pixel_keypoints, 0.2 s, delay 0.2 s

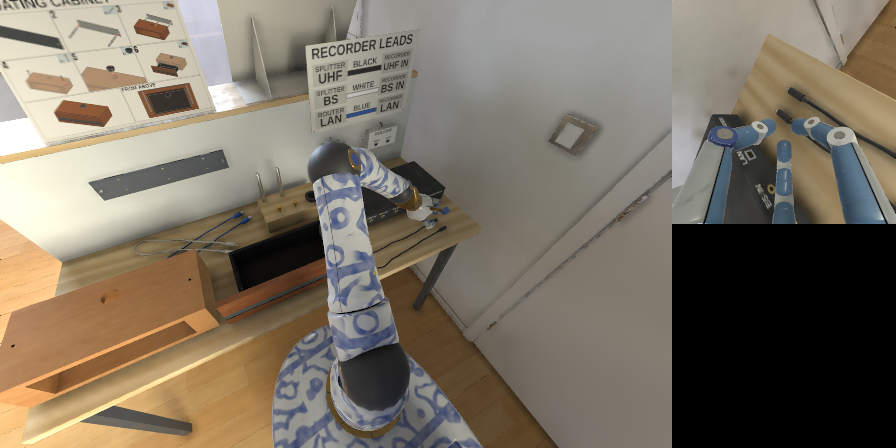R 334 -27 930, 61 27 74, -65 71 28, 21, tips 0 -19 146, 16 9 147, -16 9 147. Base. Camera 1523, 0 -66 -75

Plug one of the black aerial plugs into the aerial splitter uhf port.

R581479517598484517587499520t500500500i500500500m500500500
